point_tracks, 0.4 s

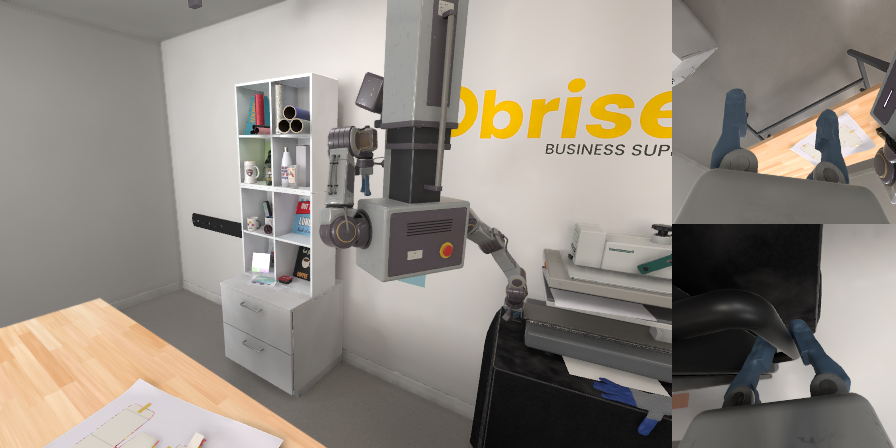R 790 403 1487, 27 71 65, -87 -10 48, 12. L 112 -125 1261, 4 97 24, 9 24 -97, 72. Base. Camera 1671, 1 -97 -22
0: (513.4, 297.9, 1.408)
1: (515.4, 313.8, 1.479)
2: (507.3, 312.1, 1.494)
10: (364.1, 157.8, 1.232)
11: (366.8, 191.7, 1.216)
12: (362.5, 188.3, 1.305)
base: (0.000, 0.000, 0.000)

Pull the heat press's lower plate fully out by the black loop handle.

0: (487.7, 292.9, 1.454)
1: (488.9, 308.1, 1.529)
2: (484.1, 307.0, 1.538)
10: (363.8, 157.7, 1.232)
11: (366.4, 191.6, 1.217)
12: (362.1, 188.2, 1.306)
base: (0.000, 0.000, 0.001)
